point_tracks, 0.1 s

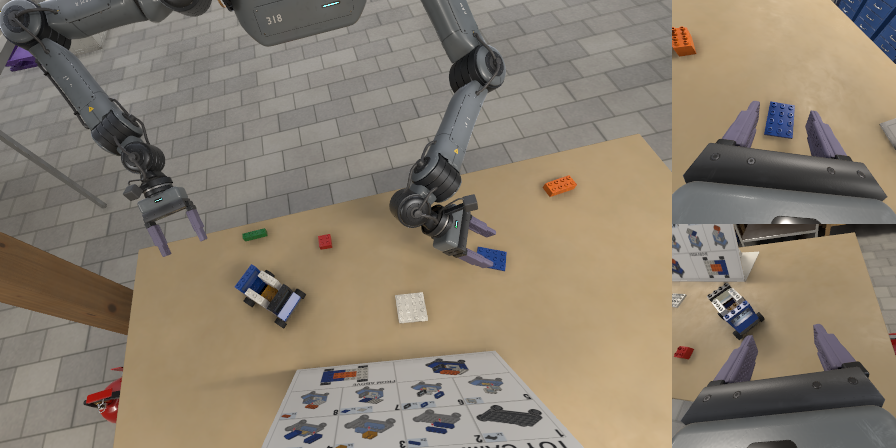R -352 44 781, 39 92 10, -92 39 -5, 79. L 332 52 750, 87 41 27, -28 86 -42, 66. Camera 785, -15 -47 -87
0: (160.0, 194.2, 0.769)
1: (202.9, 233.8, 0.783)
2: (162.4, 250.8, 0.778)
10: (442.3, 224.3, 0.717)
11: (482.9, 264.2, 0.732)
12: (486.6, 229.6, 0.768)

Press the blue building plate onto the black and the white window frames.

0: (160.1, 194.2, 0.769)
1: (203.0, 233.8, 0.783)
2: (162.6, 250.8, 0.778)
10: (448.9, 230.6, 0.733)
11: (488.5, 269.6, 0.747)
12: (491.9, 235.4, 0.783)
